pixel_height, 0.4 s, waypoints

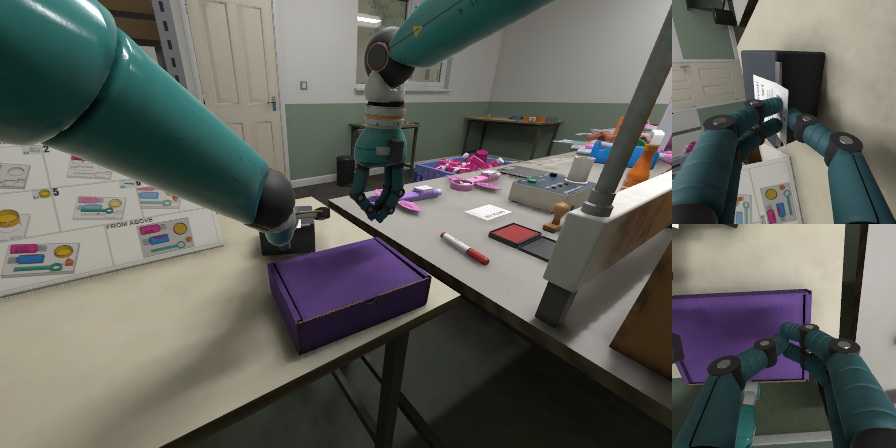R 68 186 450, -3 100 6, 90 0 45, 0, tips 0 -4 144, 12 4 146, -12 5 146. L -101 241 501, -7 56 83, 5 83 -55, 0, tips 0 8 146, 12 -9 147, -12 -9 147. Base. Head -20 25. Camera 323, 0 42 91, 100 0 0

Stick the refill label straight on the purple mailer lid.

R373211137t500501499i500500499m500500500 L285227083500500500499t500491496i500507497m500509497 B500500500
